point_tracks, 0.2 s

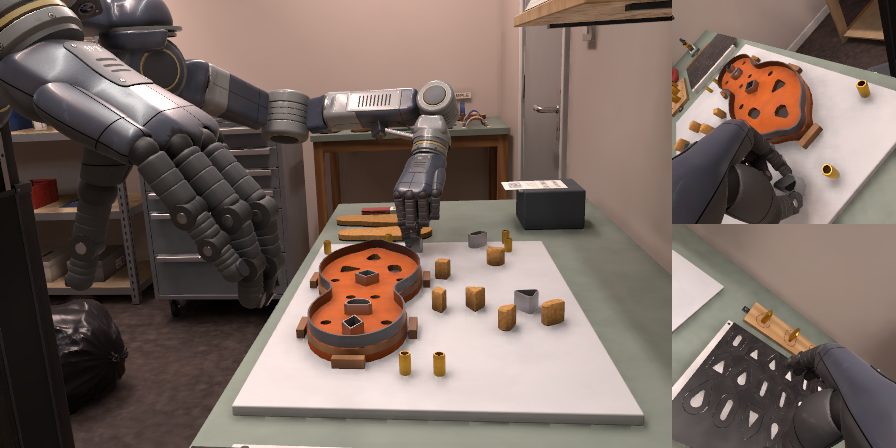R -98 29 385, 5 97 25, 98 0 -20, 96, tips 15 -12 123, 21 106 124, 4 106 125, -13 107 122, -28 104 102. L 127 21 1089, 6 97 25, 43 -25 87, 9, tips 15 -28 125, 15 -61 126, 6 -43 74, -10 -40 66, -21 -39 59. Base. Camera 331, -6 -97 -24
0: (143.1, 63.5, 0.355)
1: (80.9, 270.5, 0.396)
2: (262.4, 272.9, 0.373)
3: (0.015, -0.012, 0.123)
4: (0.021, 0.106, 0.124)
5: (0.004, 0.106, 0.125)
6: (-0.013, 0.107, 0.122)
7: (-0.028, 0.104, 0.102)
10: (408.9, 164.9, 1.060)
11: (413.7, 233.5, 1.102)
12: (408.1, 238.0, 1.077)
13: (0.015, -0.028, 0.125)
14: (0.015, -0.061, 0.126)
15: (0.006, -0.043, 0.074)
16: (-0.010, -0.040, 0.066)
17: (-0.021, -0.039, 0.059)
base: (0.000, 0.000, 0.000)

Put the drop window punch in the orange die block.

0: (143.1, 63.6, 0.355)
1: (81.0, 270.5, 0.396)
2: (262.5, 273.0, 0.373)
10: (408.8, 157.2, 1.057)
11: (412.8, 226.9, 1.095)
12: (408.9, 229.9, 1.078)
13: (0.016, -0.041, 0.121)
14: (0.017, -0.049, 0.122)
15: (0.006, -0.043, 0.071)
16: (-0.010, -0.040, 0.063)
17: (-0.021, -0.039, 0.057)
